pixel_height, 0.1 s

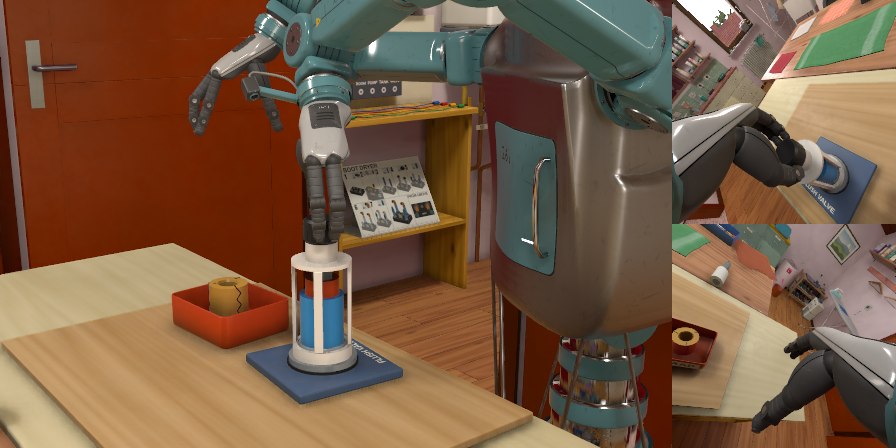R -148 186 1309, 0 100 0, -98 0 -22, 96, tips 15 -12 123, 21 106 124, 4 106 125. L -20 251 972, 0 100 0, -16 0 99, 45, tips 16 -18 124, 21 -78 125, 4 -78 125. Base. Camera 447, 0 25 97, 100 1 0

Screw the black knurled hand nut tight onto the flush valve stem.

R237125260 L319222195500479500501t499501500i500501500m500500500
